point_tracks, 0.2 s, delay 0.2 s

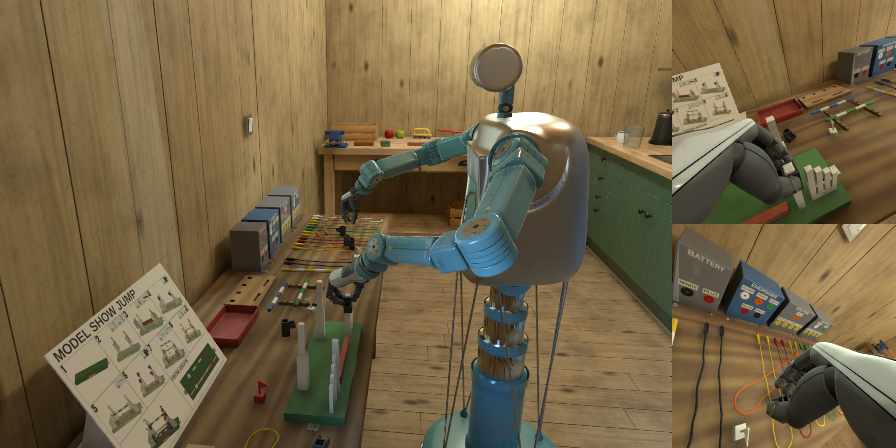R 53 -16 1925, 1 95 30, -60 -23 76, 20, tips 15 29 124, 21 64 126, 4 64 126. L 29 192 1330, 9 73 68, 99 -3 -11, 17, tips 15 -30 124, 21 -62 125, 4 -62 125. Base. Camera 725, -1 -95 -30
0: (349.1, 187.9, 1.889)
1: (352.4, 220.1, 1.909)
2: (345.8, 217.6, 1.940)
3: (0.015, 0.029, 0.124)
4: (0.021, 0.064, 0.126)
5: (0.004, 0.064, 0.126)
10: (342.3, 266.0, 1.248)
11: (353.2, 296.7, 1.328)
12: (339.2, 296.8, 1.332)
13: (0.015, -0.030, 0.124)
14: (0.021, -0.062, 0.125)
15: (0.004, -0.062, 0.125)
base: (0.000, 0.000, 0.000)

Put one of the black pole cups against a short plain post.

0: (349.1, 187.9, 1.889)
1: (352.5, 220.1, 1.909)
2: (345.8, 217.6, 1.940)
4: (0.021, 0.065, 0.126)
5: (0.004, 0.065, 0.126)
10: (342.9, 288.0, 1.266)
11: (350.5, 317.2, 1.346)
12: (342.2, 317.2, 1.348)
13: (0.018, -0.048, 0.118)
14: (0.021, -0.051, 0.122)
15: (0.004, -0.057, 0.123)
